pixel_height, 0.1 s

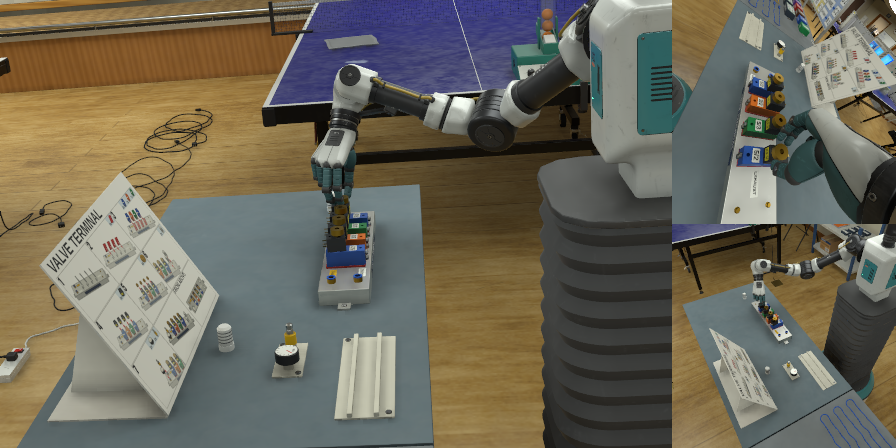R -46 683 1911, 0 100 0, -46 0 -89, 31, tips 15 24 124, 24 71 125, 7 70 125, -10 40 65, -21 39 59. Base. Camera 795, -3 36 93, 100 9 0

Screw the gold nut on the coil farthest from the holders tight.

R342195112500500500491t500504500i500498500m500499499r500500499l500500500 B500500500
